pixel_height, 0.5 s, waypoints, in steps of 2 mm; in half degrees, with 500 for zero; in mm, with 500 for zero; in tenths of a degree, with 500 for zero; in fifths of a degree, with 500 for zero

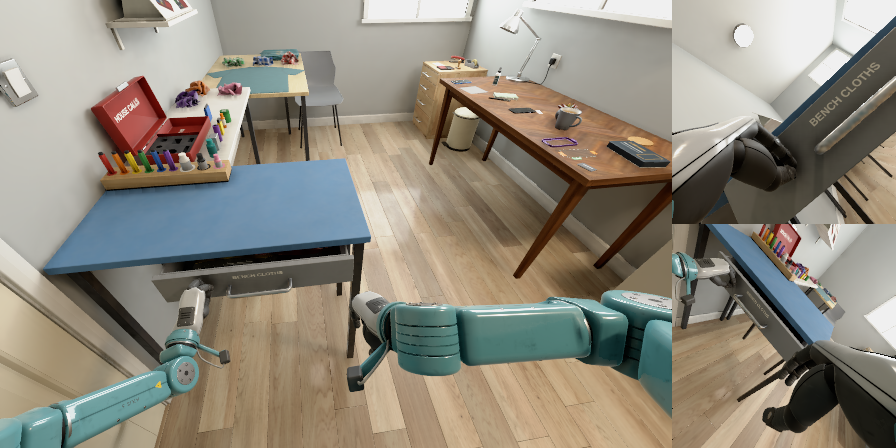R 56 498 243, 1 100 0, -32 0 95, 44, tips 14 17 124, 21 76 125, 4 77 125. L -333 617 423, -11 57 81, 8 82 -57, 0, tips 14 -41 123, 22 -51 125, 4 -50 124. Base. Head -8 42. Camera 1391, 0 67 74, 100 0 0

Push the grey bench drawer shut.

R365335447500500500499t500500500i500500500m500500500 L209281387500500500500t501497499i500502500m500499500 B500500500 E499500
